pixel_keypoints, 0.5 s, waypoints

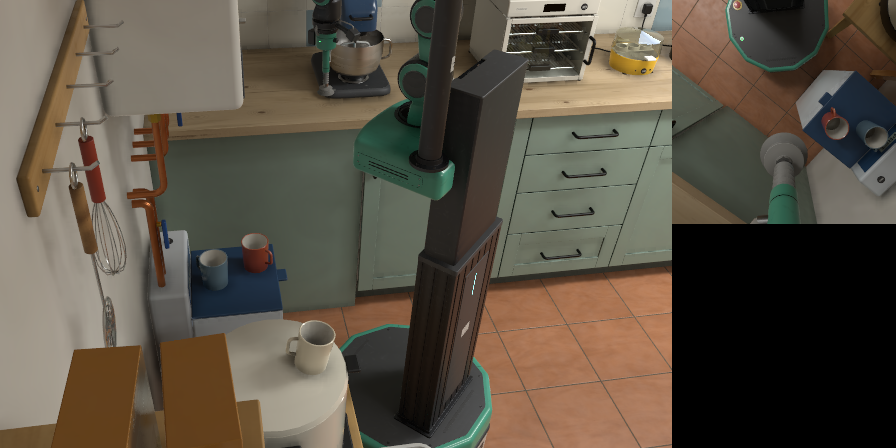R -27 -350 1872, -1 79 61, -59 49 -65, 40. Camera 1419, 3 -79 -61

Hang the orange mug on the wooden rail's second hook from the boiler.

R461330546457377547441384549
